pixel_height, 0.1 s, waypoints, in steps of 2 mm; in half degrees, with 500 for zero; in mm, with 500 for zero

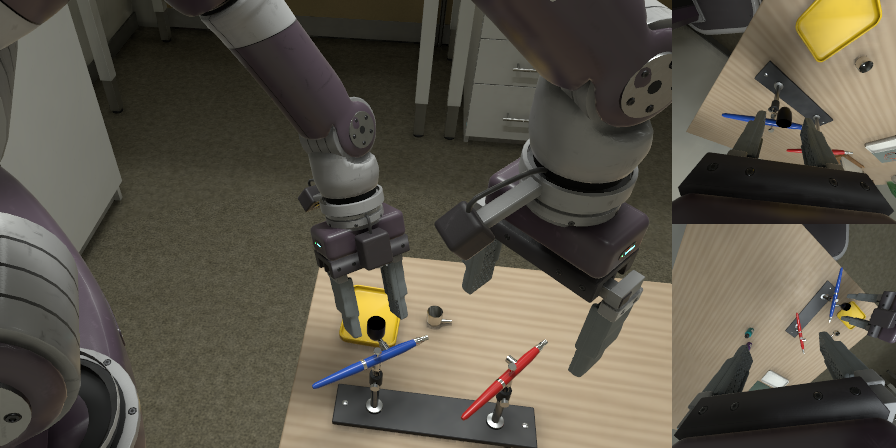R 149 398 316, 0 100 0, -64 0 76, 94. L 40 591 467, 19 91 -38, 90 0 44, 50. Camera 1534, -1 69 72, 100 1 0

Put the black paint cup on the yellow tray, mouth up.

R529311568500500500500 L375324466500499499500
